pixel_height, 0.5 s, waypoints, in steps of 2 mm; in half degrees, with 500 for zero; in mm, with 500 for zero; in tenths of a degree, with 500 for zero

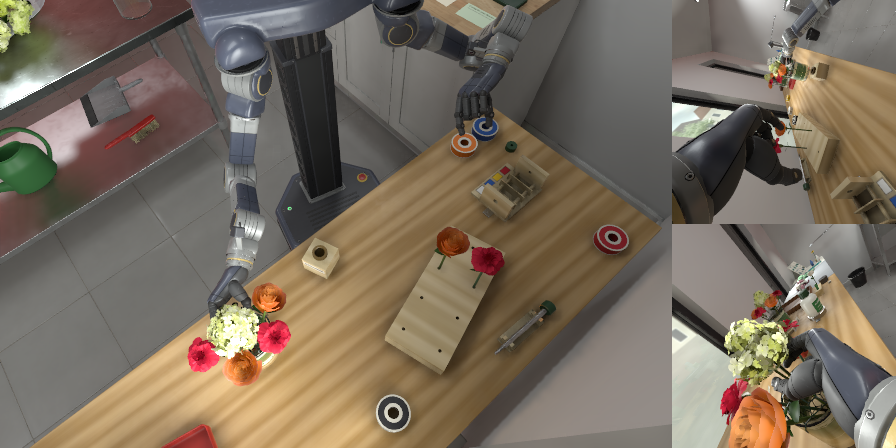R -254 906 242, 48 21 -85, -87 -3 -50, 22, tips 15 28 125, 24 65 125, 7 65 126, -10 40 66, -21 39 59. L 285 829 703, 12 76 -64, 85 25 46, 48, tips 15 -4 125, 15 -90 126, 6 -44 74, -10 -41 66, -21 -39 60. Base. Camera 1938, -5 88 47, 100 6 0

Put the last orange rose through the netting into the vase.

R239326517499500499507t500497500i500504500m500504500r500500500l500500500 L474125554500500500500t500500500i500500500m500500500l500500500 B500500500
